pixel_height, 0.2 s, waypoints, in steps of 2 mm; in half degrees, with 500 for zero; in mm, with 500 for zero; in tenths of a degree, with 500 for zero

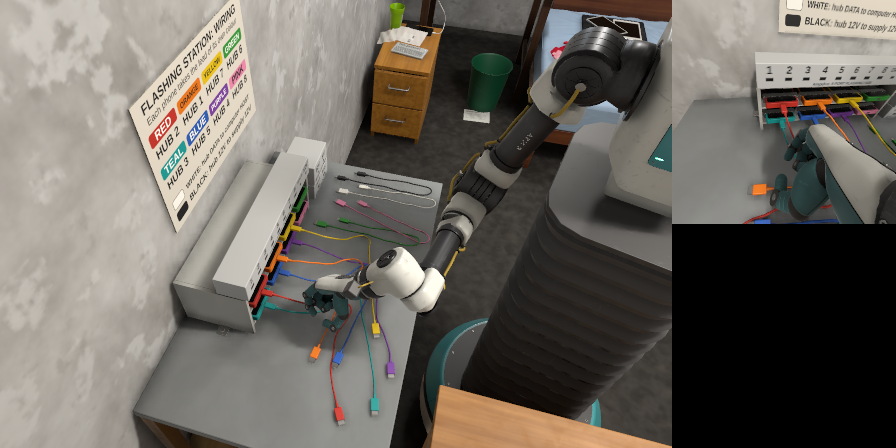R -35 897 502, -33 86 -38, -71 4 71, 11, tips 17 29 107, 18 65 108, 6 43 74, -10 41 66, -21 39 60. Base. Camera 1768, 0 76 65, 100 0 0

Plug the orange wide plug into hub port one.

R322325425499473500499t500500500i500500500m500500500r500500500l501500499 B500500500
